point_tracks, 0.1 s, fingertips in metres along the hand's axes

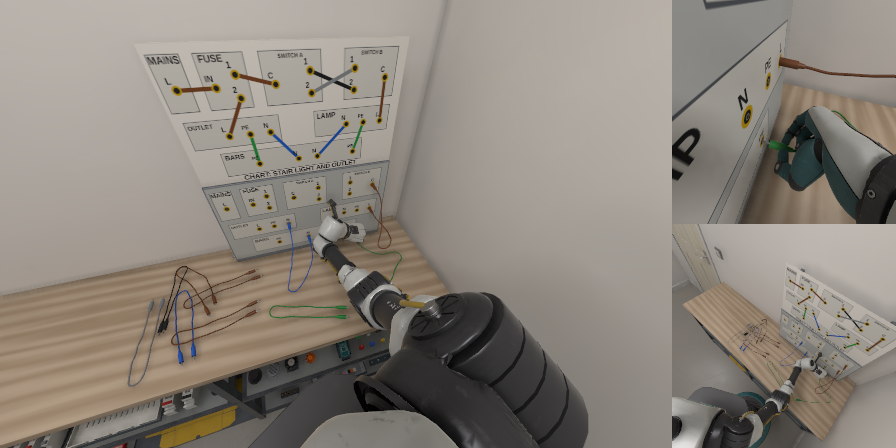R 68 45 965, -10 31 95, 98 -14 15, 0, tips 17 35 106, 19 55 108, 6 45 62, -10 43 55, -22 42 50. Base. Head -43 43. Camera 750, 0 -73 -68
0: (356.0, 225.0, 0.851)
1: (348.6, 233.8, 0.963)
2: (353.2, 233.1, 0.966)
3 thumb: (0.017, 0.035, 0.106)
4 index: (0.019, 0.055, 0.108)
5 middle: (0.006, 0.045, 0.062)
6 ring: (-0.010, 0.043, 0.055)
7 little: (-0.022, 0.042, 0.050)
base: (0.000, 0.000, 0.000)
head: (-0.753, 0.748)

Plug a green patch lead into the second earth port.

0: (355.8, 223.5, 0.852)
1: (348.4, 232.5, 0.964)
2: (353.0, 231.7, 0.967)
3 thumb: (0.018, 0.043, 0.102)
4 index: (0.021, 0.047, 0.103)
7 little: (-0.021, 0.041, 0.051)
head: (-0.755, 0.748)
